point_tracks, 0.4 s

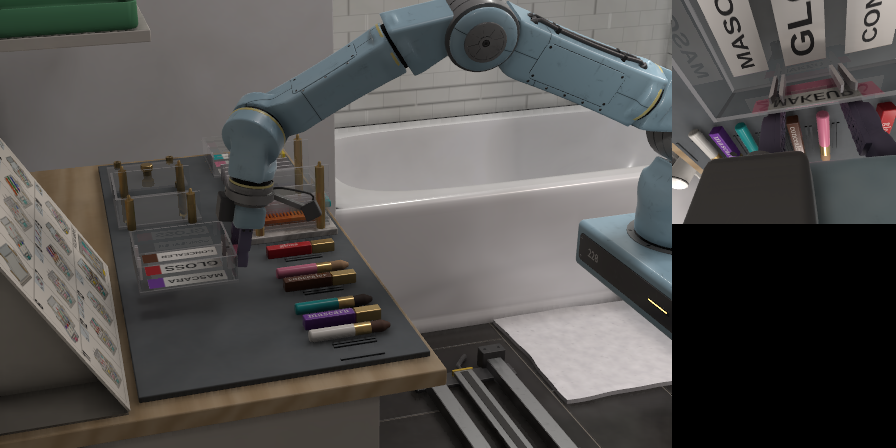R -137 48 1410, -15 93 34, -27 -37 89, 43. Base. Camera 665, -1 -92 -39
0: (250.6, 177.8, 1.369)
1: (244.5, 264.8, 1.381)
2: (236.7, 247.4, 1.438)
base: (0.000, 0.000, 0.000)

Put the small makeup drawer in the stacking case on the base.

0: (282.4, 121.6, 1.392)
1: (275.1, 206.5, 1.409)
2: (267.6, 193.7, 1.457)
